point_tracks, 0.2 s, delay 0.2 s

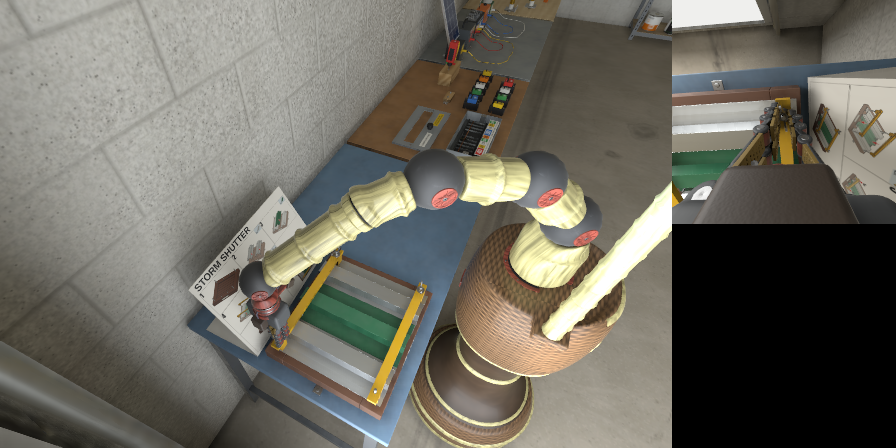R -158 304 977, 3 66 75, -86 -36 35, 13. Base. Camera 1834, -3 -66 -75
0: (269.8, 313.9, 0.887)
1: (281.9, 337.4, 0.971)
2: (272.3, 331.8, 0.983)
base: (0.000, 0.000, 0.000)

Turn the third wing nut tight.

0: (269.6, 313.8, 0.886)
1: (276.8, 339.9, 0.966)
2: (277.1, 329.6, 0.986)
